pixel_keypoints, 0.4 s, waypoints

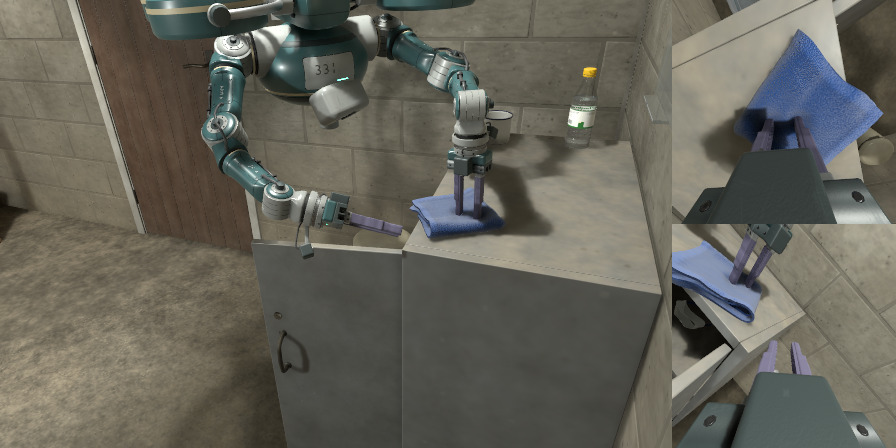R 111 12 929, 97 24 0, 3 -12 -99, 19. L 284 -28 1050, 10 88 47, -78 -22 59, 30. Camera 1435, -7 -87 -49

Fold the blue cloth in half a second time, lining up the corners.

R496485500 L627381496612456500637465495
